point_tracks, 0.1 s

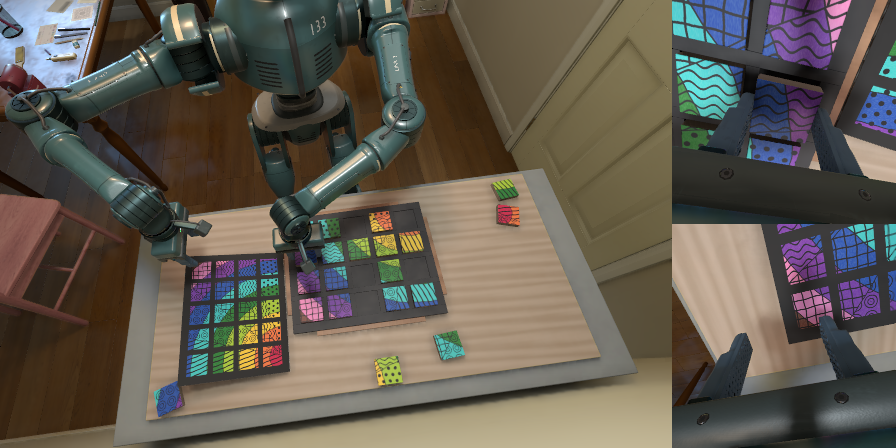R -332 55 741, 4 40 92, 12 91 -40, 63. L -77 75 816, 6 43 90, -99 13 0, 53. Base. Camera 820, -4 -41 -91
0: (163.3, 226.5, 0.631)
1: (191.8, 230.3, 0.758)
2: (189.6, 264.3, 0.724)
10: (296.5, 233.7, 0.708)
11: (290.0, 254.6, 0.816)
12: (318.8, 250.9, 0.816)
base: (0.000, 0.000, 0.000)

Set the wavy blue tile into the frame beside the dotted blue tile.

0: (163.5, 226.5, 0.631)
1: (191.9, 230.3, 0.758)
2: (189.7, 264.3, 0.724)
10: (296.6, 234.0, 0.709)
11: (291.1, 254.7, 0.818)
12: (317.9, 251.3, 0.817)
